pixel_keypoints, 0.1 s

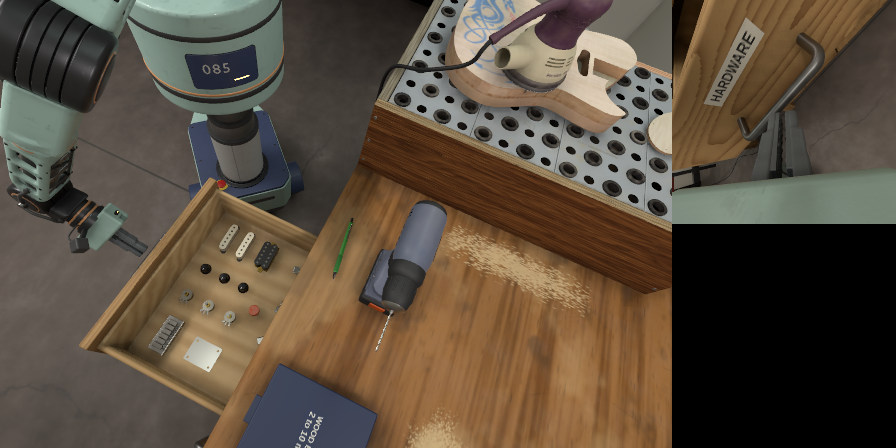R -420 69 781, 65 60 47, -73 67 16, 4. Camera 814, 11 -43 -90

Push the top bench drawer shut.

R269502497325543496316557498
